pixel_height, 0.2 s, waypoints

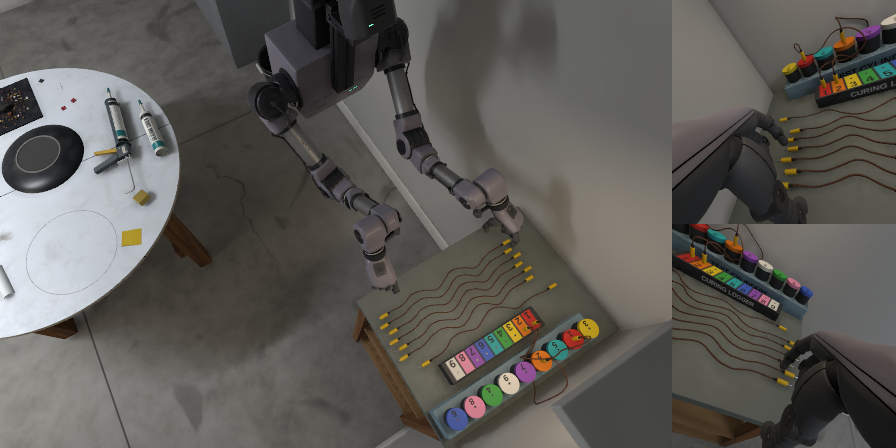R 148 1240 330, 7 100 5, 35 2 -94, 45, tips 15 5 122, 24 87 123, 5 43 74, -11 40 66, -27 38 59. L 519 1239 471, 0 99 -12, -84 6 54, 45, tips 15 -6 121, 24 -87 123, 5 -43 74, -11 -40 66, -27 -38 59. Base. Camera 1367, -1 92 38, 100 1 0

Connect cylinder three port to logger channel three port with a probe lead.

R385284111492499516501t500500500i500500500m500500499r500501499l501500500 L500235112513508488501t499500500i500501500m500500500r500500500l499499498 B500500500
